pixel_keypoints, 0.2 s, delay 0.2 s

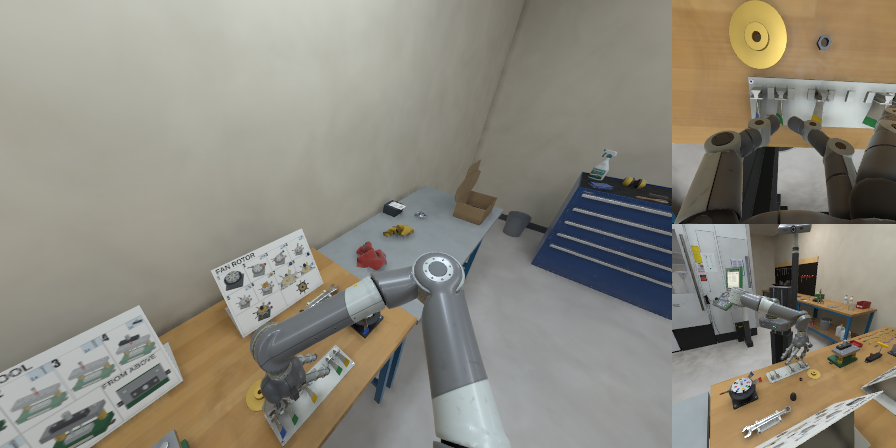R -139 506 664, 1 84 54, 70 -39 59, 9, tips 0 -17 176, 30 124 158, 0 15 178, -30 124 157. Base. Camera 878, 0 -84 -54

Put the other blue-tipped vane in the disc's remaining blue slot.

R432758476435791478444778480t500500500i500501499m500500500r500500500
